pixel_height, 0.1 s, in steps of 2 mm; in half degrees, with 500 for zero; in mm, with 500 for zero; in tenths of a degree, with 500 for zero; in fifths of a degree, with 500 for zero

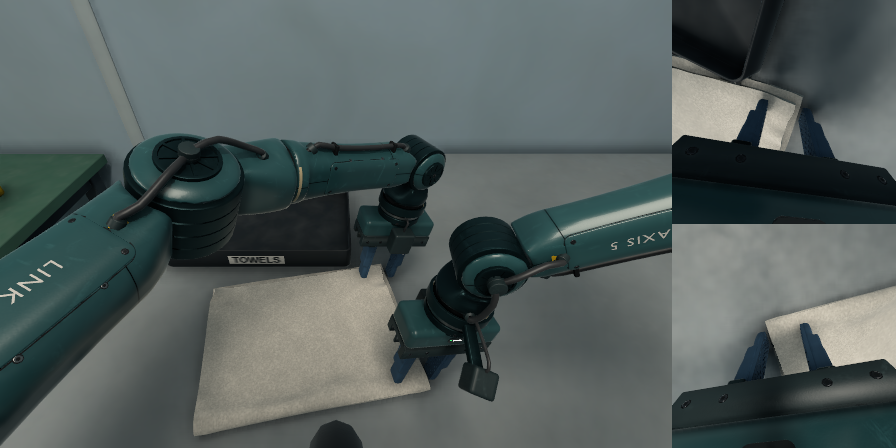R 106 433 212, -18 98 -5, -96 -19 -19, 40. L 73 433 392, -18 98 -5, 96 19 19, 40. Base. Head 0 40. Camera 1254, 0 64 77, 100 0 0

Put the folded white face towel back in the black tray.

R414370410 L377269409 B500500500
